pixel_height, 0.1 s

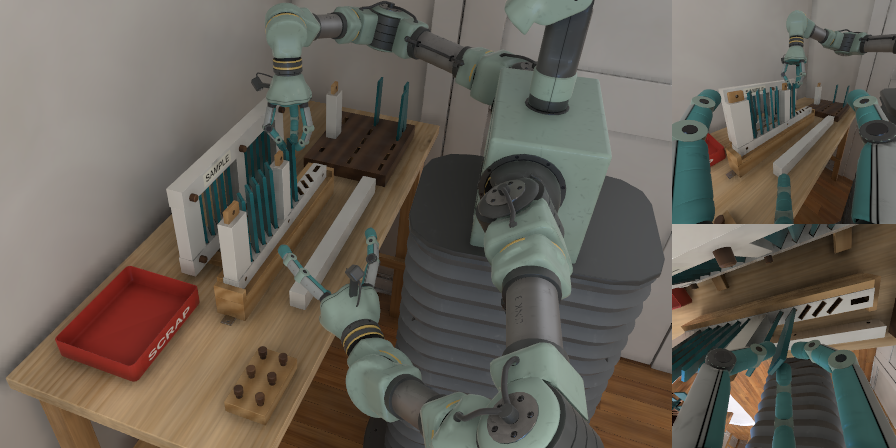R -83 657 1128, 3 98 -19, 92 4 39, 21, tips 0 -19 146, 16 9 146, -16 9 146. L 0 651 736, -31 -6 95, 83 -50 24, 142, tips 0 82 147, 71 -41 147, -71 -41 147. Base. Camera 847, 1 61 79, 100 -2 0

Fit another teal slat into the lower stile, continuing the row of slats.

R291142190500500500504t500499500i502501501m497501501 L327261196500500500500 B500500500
